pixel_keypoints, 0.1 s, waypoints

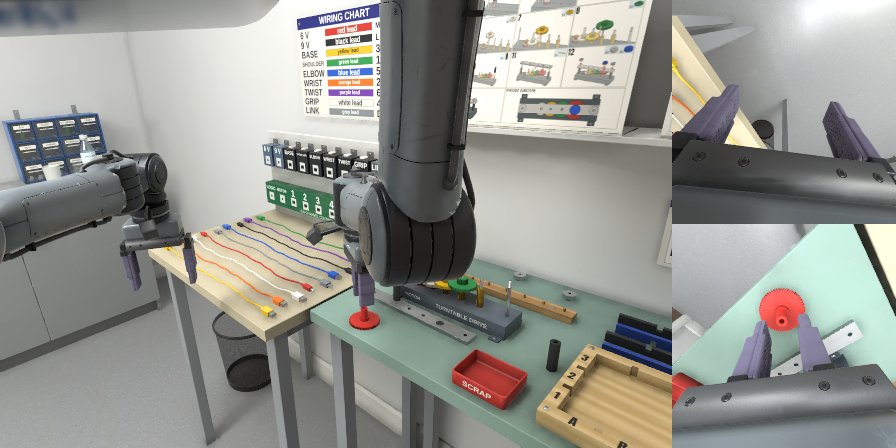R 54 138 826, 6 94 35, -23 -33 92, 32. L -331 106 813, 5 94 35, -98 11 -15, 94. Base. Camera 1261, -5 -94 -35

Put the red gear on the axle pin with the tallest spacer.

R524526504530619504523600504 L316493500 B500500500
